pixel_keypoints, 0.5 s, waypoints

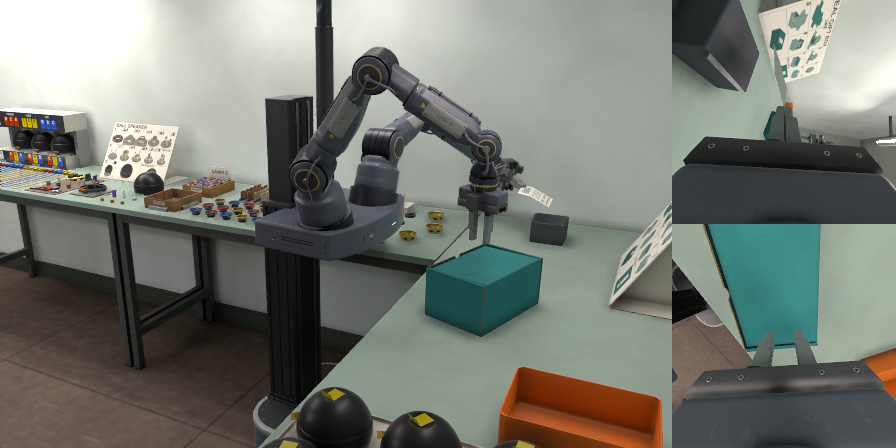R 350 31 1461, 0 95 31, 67 23 -71, 28. L 650 -132 2100, 30 49 -82, 6 -87 -50, 0. Base. Camera 1475, -1 -95 -30

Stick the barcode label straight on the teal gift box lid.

R645447500633514500650521500 L658416423675434416673446419 B500500500
